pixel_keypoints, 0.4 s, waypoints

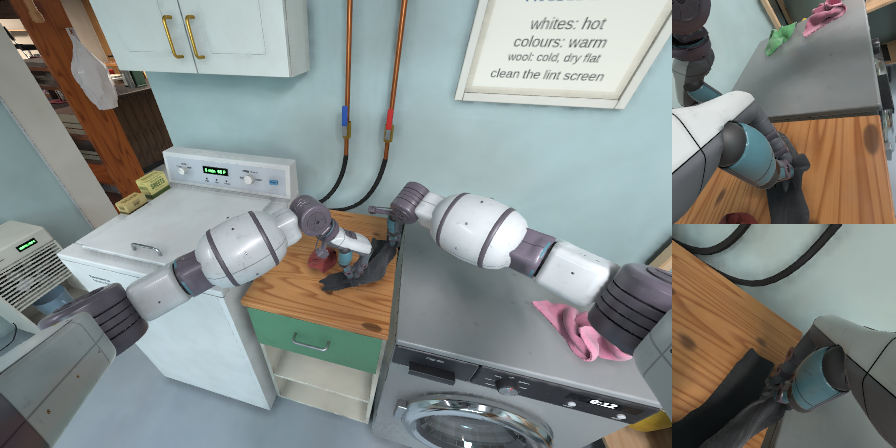R 196 52 905, -1 80 60, 20 -58 79, 0, tips 21 48 153, 32 64 155, 5 61 154. L 53 145 778, 0 80 61, -95 19 -25, 0, tips 20 -48 154, 25 -65 155, 5 -60 154. Base. Head 9 37. Camera 1521, 0 -80 -61

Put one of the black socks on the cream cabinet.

R549484546545527544546522543t504528488i497481492m501493496 L509531556505574551511572551t505470488i504521491m502509495 B500500500
